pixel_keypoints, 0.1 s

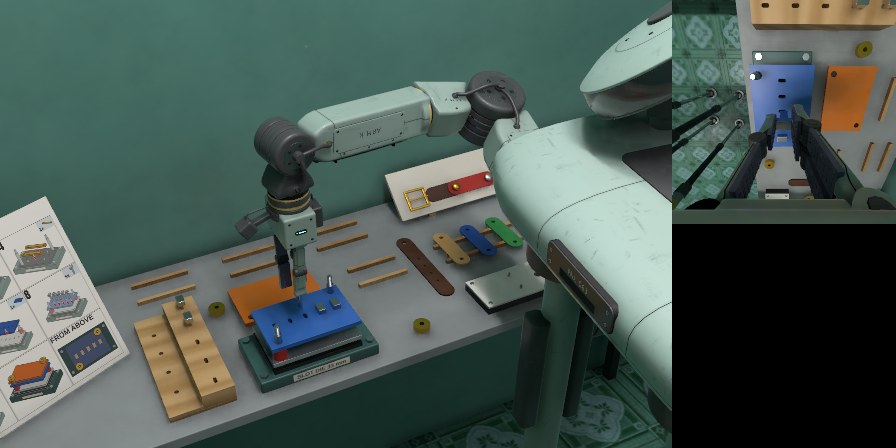R -64 90 1357, 4 82 57, -41 -51 76, 19. Base. Camera 1774, -5 -82 -57

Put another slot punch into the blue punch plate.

R458500506467599508460584503 B500500500
